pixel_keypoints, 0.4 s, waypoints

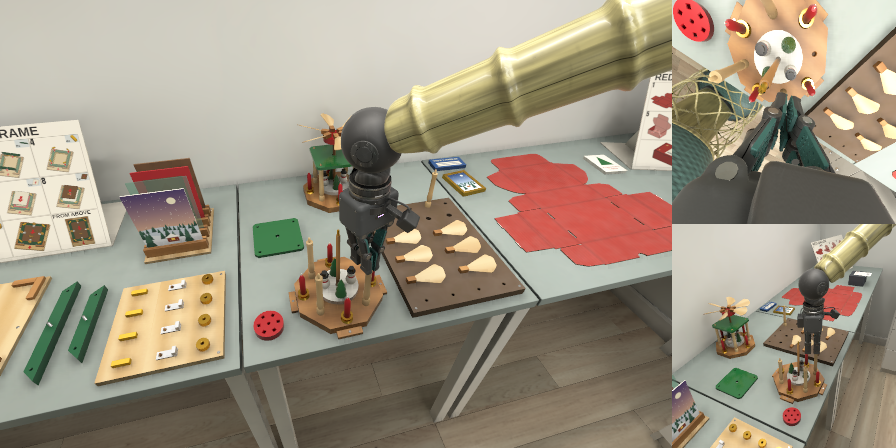R 52 62 593, 1 76 65, 82 -38 43, 4. Camera 575, 0 -76 -66

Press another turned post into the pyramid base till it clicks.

R532472500520556496536543507
